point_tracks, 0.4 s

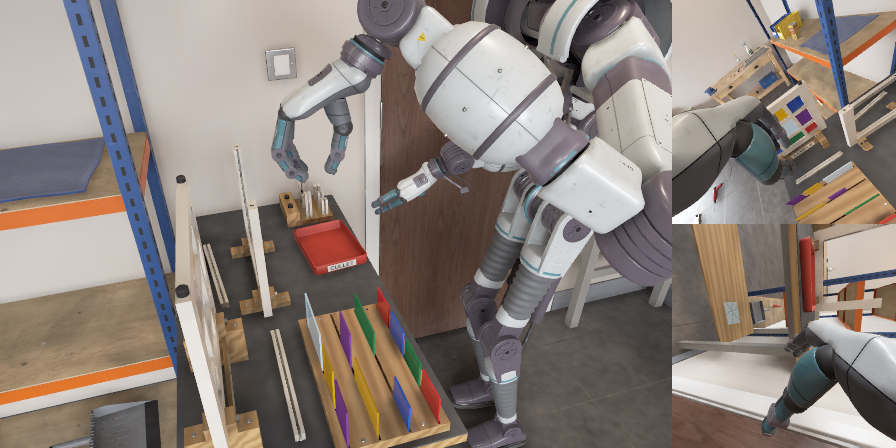R 190 -75 1614, -42 29 86, -78 37 -51, 119, tips 21 -14 152, 30 130 154, 6 130 154. L -32 -93 785, 4 84 53, 98 -12 12, 26, tips 22 -35 152, 30 -80 154, 6 -82 154. Base. Camera 774, -4 -85 -53
0: (413.8, 186.9, 1.511)
1: (408.3, 192.8, 1.649)
2: (377.6, 207.4, 1.579)
3: (0.021, -0.014, 0.152)
4: (0.030, 0.130, 0.154)
5: (0.006, 0.130, 0.154)
10: (309.8, 89.4, 0.721)
11: (329.2, 162.6, 0.788)
12: (300.5, 165.7, 0.782)
13: (0.022, -0.035, 0.152)
14: (0.030, -0.080, 0.154)
15: (0.006, -0.082, 0.154)
base: (0.000, 0.000, 0.000)

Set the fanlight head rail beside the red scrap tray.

0: (413.4, 186.8, 1.512)
1: (408.0, 192.8, 1.650)
2: (377.3, 207.4, 1.579)
5: (0.006, 0.130, 0.155)
10: (262.5, 71.8, 0.780)
11: (282.9, 141.6, 0.846)
12: (257.9, 144.3, 0.840)
13: (0.021, -0.033, 0.154)
14: (0.030, -0.083, 0.155)
15: (0.006, -0.082, 0.155)
